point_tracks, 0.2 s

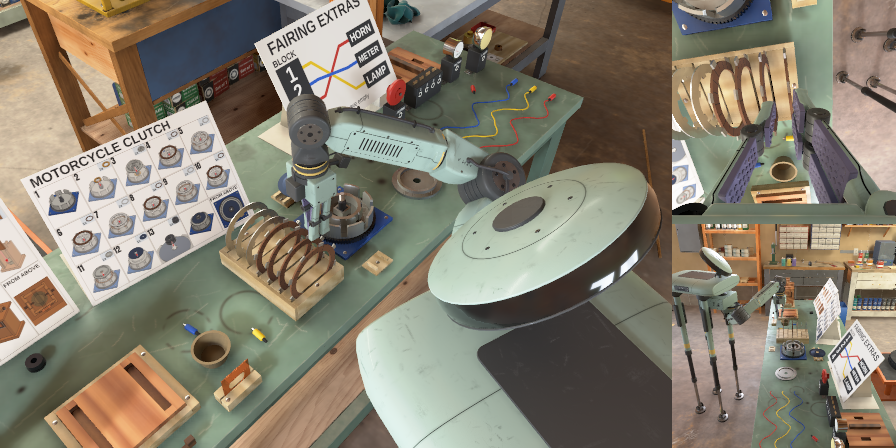R -42 1 1132, 1 69 72, 64 55 -54, 17. Base. Camera 1837, -1 -70 -72
0: (310.5, 177.7, 1.045)
1: (307.5, 218.4, 1.142)
2: (319.1, 228.9, 1.122)
base: (0.000, 0.000, 0.000)

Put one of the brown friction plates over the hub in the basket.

0: (308.0, 192.3, 1.049)
1: (304.1, 232.8, 1.144)
2: (317.8, 242.0, 1.126)
